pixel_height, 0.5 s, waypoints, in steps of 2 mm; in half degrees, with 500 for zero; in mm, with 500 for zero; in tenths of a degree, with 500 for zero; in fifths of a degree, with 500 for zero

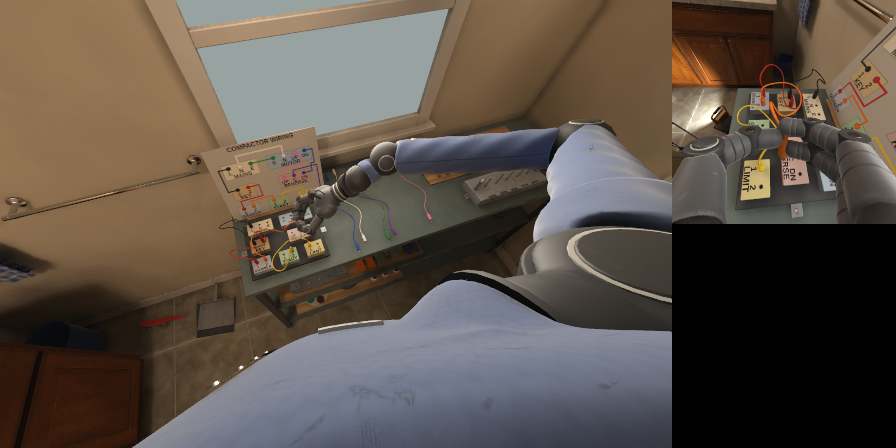R -134 706 443, -75 64 -14, -22 -4 97, 0, tips 0 -13 158, 15 3 159, -15 13 161. Base. Head -19 58. Camera 1734, 0 85 52, 100 0 0

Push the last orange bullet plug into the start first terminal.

R276239499489506530500t500520486i500485489m500480488 B500500500
